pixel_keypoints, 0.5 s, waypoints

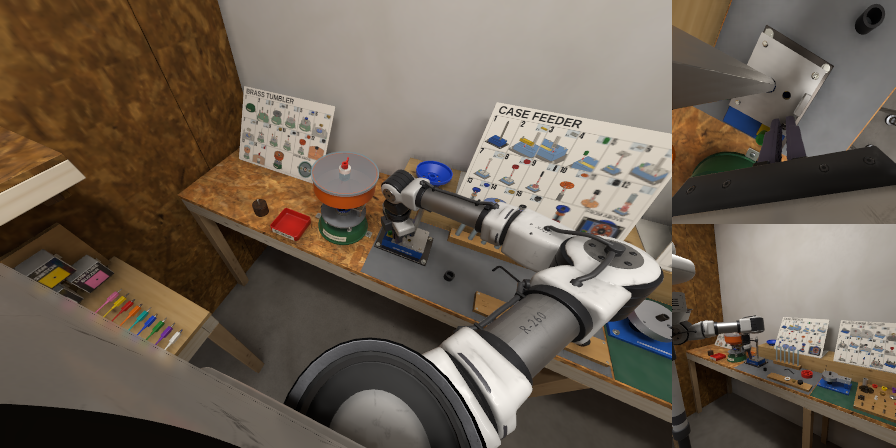R 192 42 761, 19 59 79, 28 74 -62, 8. Base. Camera 669, 0 -64 -77

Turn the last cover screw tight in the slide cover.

R566488488554515497565521507 B500500500
